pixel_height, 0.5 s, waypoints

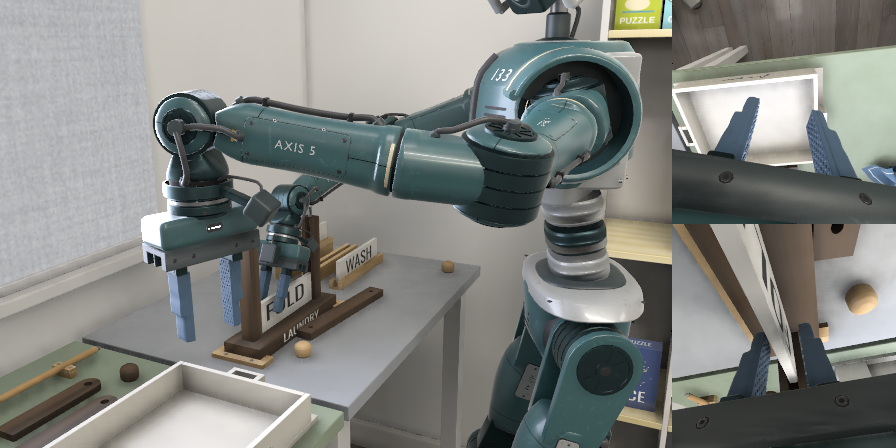R -137 486 1191, -20 91 -37, 89 0 -46, 28. L -139 281 648, 1 100 -1, -73 0 -68, 45. Base. Camera 560, 0 26 96, 100 2 0

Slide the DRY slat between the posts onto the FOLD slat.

R270259153500500499512 L209319279 B500500500
